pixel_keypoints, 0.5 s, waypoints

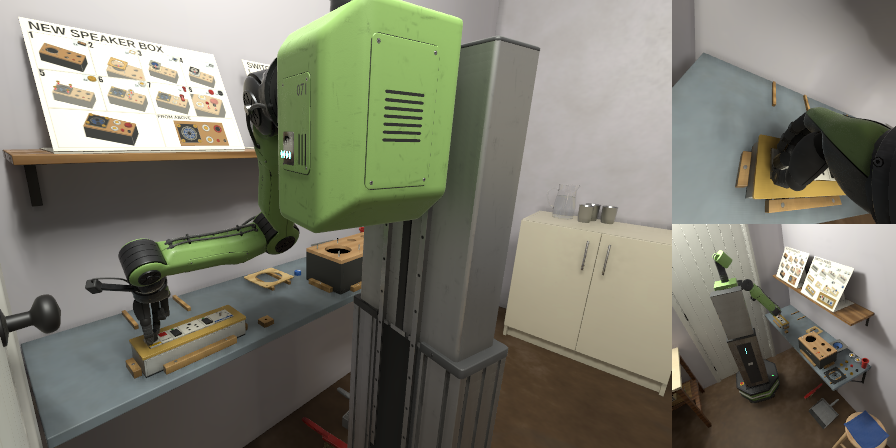R -409 242 761, -1 98 20, -37 -19 91, 29, tips 14 25 124, 23 69 125, 6 69 125, -10 40 65. Base. Camera 1271, 3 -97 -25

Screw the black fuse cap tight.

R310585495324663525307659478t500500500i500500500m500500500r500500500 B500500500
